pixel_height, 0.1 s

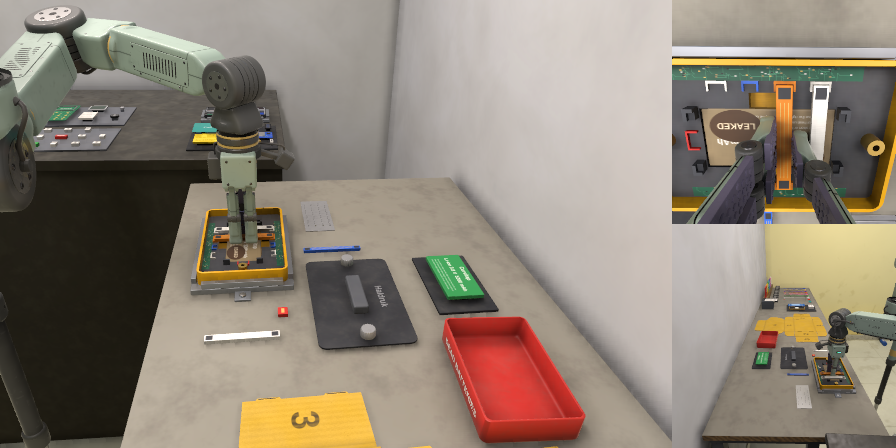R -141 421 753, 0 100 0, -14 0 99, 12. Base. Camera 459, 2 47 88, 100 -3 0

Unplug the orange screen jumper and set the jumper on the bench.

R242231034501500495495 B500500500
